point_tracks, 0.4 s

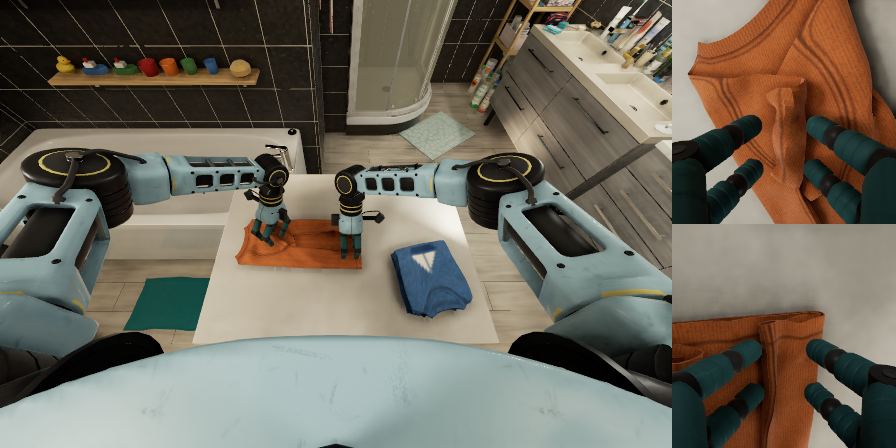R 41 78 673, 0 84 54, 1 54 -84, 30, tips 18 -23 131, 19 23 131, -19 23 131, -19 -23 131. L -196 34 684, -18 72 67, 48 -53 70, 30, tips 18 23 131, 19 -23 131, -19 -24 131, -19 23 131. Base. Head 0 60. Camera 657, 0 -50 -87
0: (349.9, 214.6, 0.608)
1: (348.0, 243.8, 0.695)
2: (349.0, 254.5, 0.652)
3: (0.018, -0.023, 0.131)
4: (0.019, 0.023, 0.131)
5: (-0.019, 0.023, 0.131)
6: (-0.019, -0.023, 0.131)
10: (270.3, 203.5, 0.604)
11: (276.4, 229.7, 0.702)
12: (265.2, 239.0, 0.666)
13: (0.018, 0.023, 0.131)
14: (0.019, -0.023, 0.131)
15: (-0.019, -0.024, 0.131)
16: (-0.019, 0.023, 0.131)
base: (0.000, 0.000, 0.000)
head: (-0.001, 1.048)

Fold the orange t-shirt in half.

0: (349.8, 211.5, 0.604)
1: (347.8, 239.9, 0.694)
2: (348.7, 251.0, 0.653)
4: (0.019, 0.025, 0.131)
5: (-0.019, 0.024, 0.131)
6: (-0.019, -0.024, 0.131)
10: (260.2, 211.6, 0.581)
11: (274.4, 230.4, 0.692)
12: (263.4, 242.4, 0.665)
13: (0.019, 0.024, 0.131)
16: (-0.019, 0.024, 0.131)
